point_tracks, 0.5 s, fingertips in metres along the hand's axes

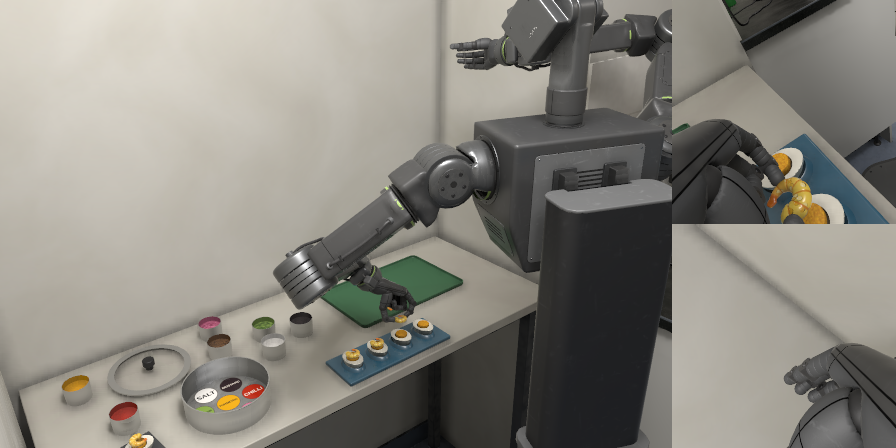R 285 -409 1424, -94 -7 34, 34 -15 93, 81, tips 13 -10 103, 18 89 104, 3 90 105, -11 90 102, -24 88 86. L 153 229 1448, 20 97 14, -88 24 -41, 14, tips 14 -20 91, 15 -57 92, 5 -37 54, -8 -33 50, -18 -33 45. Base. Camera 871, -6 -91 -40
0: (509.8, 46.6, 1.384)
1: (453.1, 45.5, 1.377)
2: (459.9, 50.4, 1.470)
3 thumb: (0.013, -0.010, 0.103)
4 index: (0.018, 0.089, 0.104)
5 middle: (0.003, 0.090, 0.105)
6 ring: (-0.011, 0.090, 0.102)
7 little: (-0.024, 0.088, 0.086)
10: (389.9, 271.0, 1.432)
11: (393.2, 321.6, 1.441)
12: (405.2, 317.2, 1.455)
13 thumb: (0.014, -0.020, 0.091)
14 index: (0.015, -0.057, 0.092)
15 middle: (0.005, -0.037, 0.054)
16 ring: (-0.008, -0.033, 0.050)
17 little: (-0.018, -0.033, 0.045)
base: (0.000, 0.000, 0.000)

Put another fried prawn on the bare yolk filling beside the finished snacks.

0: (509.7, 46.7, 1.384)
1: (453.1, 45.5, 1.377)
2: (459.9, 50.4, 1.471)
10: (393.0, 275.0, 1.433)
11: (397.2, 325.0, 1.443)
12: (404.7, 322.8, 1.450)
13 thumb: (0.014, -0.022, 0.089)
14 index: (0.015, -0.052, 0.089)
16 ring: (-0.008, -0.034, 0.050)
17 little: (-0.017, -0.033, 0.045)
